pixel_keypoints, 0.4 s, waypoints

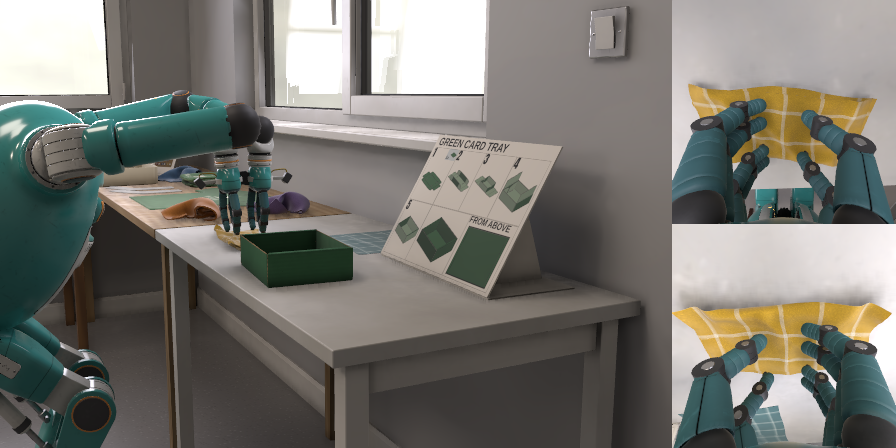R -252 6 1922, 8 98 20, -35 -16 92, 37, tips 0 -28 145, 12 27 147, -12 27 146. L -190 2 1947, -1 99 16, 34 15 -93, 38, tips 0 28 146, 12 -27 147, -12 -27 147. Base. Camera 365, -1 -99 -17

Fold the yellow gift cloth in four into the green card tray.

R392442502400518500395511504t500500500i500500500m500500500 L423440501425513503421509499t500500500i500500500m500500500 B500500500
